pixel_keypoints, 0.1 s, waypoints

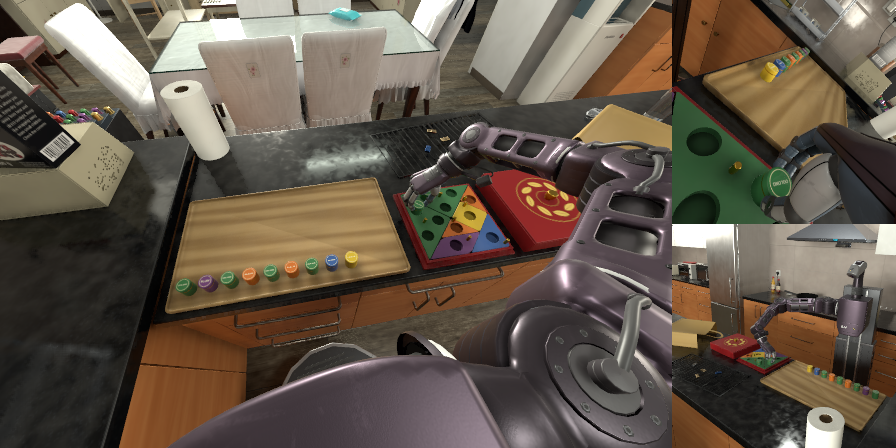R 227 -54 634, 3 58 81, -98 17 -8, 26, tips 13 19 104, 20 57 105, 5 57 105, -8 34 48, -18 34 44. Base. Head -19 56. Camera 546, 0 -56 -83

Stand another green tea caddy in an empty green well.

R595423506585470505576473507t501512498i499494498m500495498r500500500l500500500 B500501501 E501500
